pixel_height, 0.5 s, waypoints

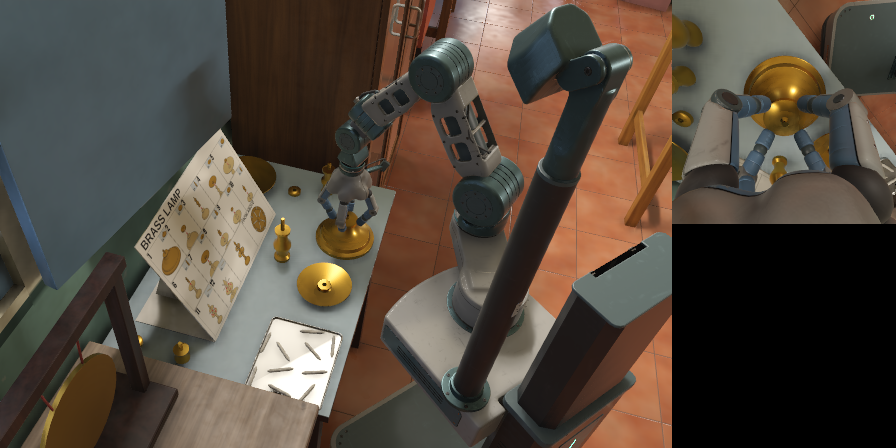R 108 1138 1131, 0 100 0, -26 0 -97, 52, tips 0 -36 157, 37 0 157, 0 34 157, -32 0 157. Base. Camera 1217, 5 72 69, 100 -7 0

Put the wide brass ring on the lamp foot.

R345216078500500500485t500509497i486499495m502487496r511499496
